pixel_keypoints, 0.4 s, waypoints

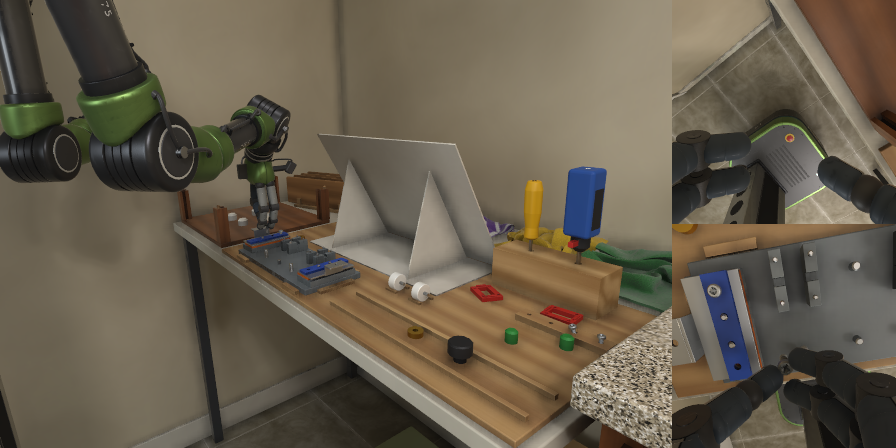R -161 -6 1013, 5 96 27, 51 20 -84, 1, tips 0 -9 146, 12 12 148, -12 6 146. L -441 -98 1164, 4 96 27, 99 -1 -12, 40, tips 0 29 129, 12 -28 131, -12 -28 131. Base. Camera 366, -5 -96 -28

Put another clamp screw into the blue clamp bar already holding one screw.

R408426533412501530414504536t500502499i500495498m500500500 L322371500339442501319442500t500500500i500500500m500500500 B500500500
